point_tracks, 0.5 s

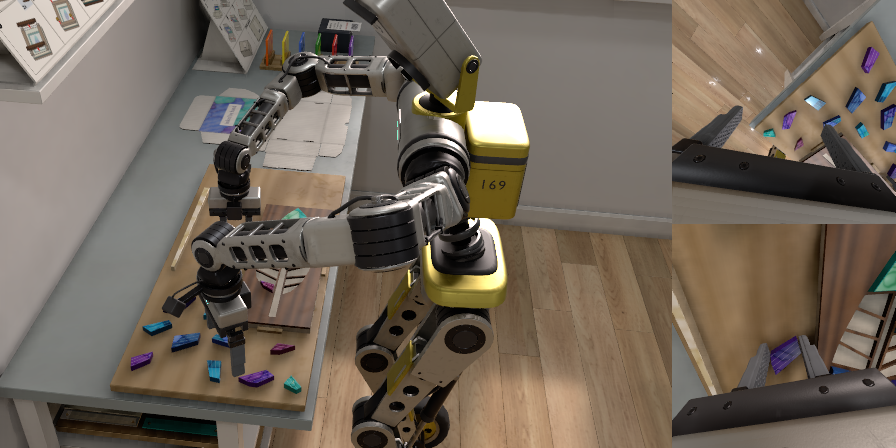R -224 28 1714, -3 80 60, 100 -1 7, 41. L -185 201 1263, -3 80 60, -45 -54 71, 110. Base. Camera 1097, 3 -80 -60
0: (233.6, 191.4, 1.642)
1: (222.6, 235.3, 1.712)
2: (249.8, 234.9, 1.716)
10: (219.9, 289.4, 1.192)
11: (211.3, 318.6, 1.309)
12: (238.1, 369.7, 1.217)
base: (0.000, 0.000, 0.000)

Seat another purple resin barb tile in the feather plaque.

0: (234.3, 183.0, 1.625)
1: (223.6, 228.2, 1.693)
2: (250.4, 226.8, 1.700)
